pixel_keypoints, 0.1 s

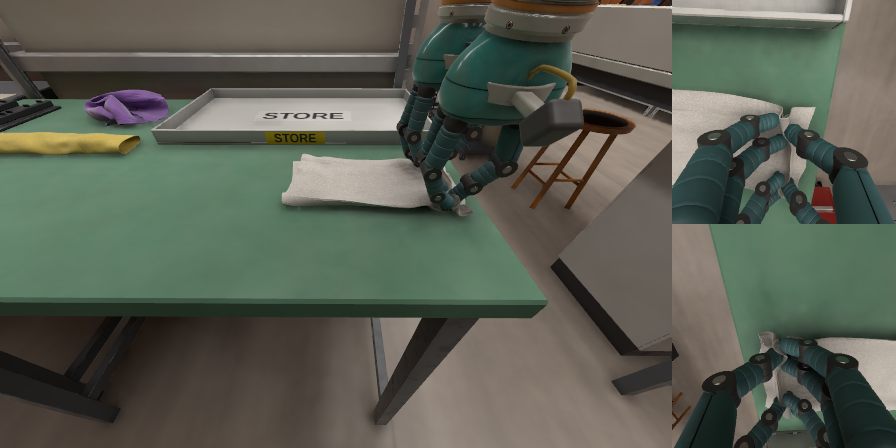R 131 -38 277, 0 65 76, -100 -1 1, 0, tips 0 -9 146, 12 4 146, -12 3 147. L 133 -90 335, 0 77 64, 100 1 -2, 0, tips 0 9 145, 12 -13 146, -12 -3 146. Base. Head 0 43. Camera 183, 0 -73 -68

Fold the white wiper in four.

R666251456621438470604439471t500517492i500490495m500486493 L619227470603391476584390478t500486493i500512495m500510495 B500500500
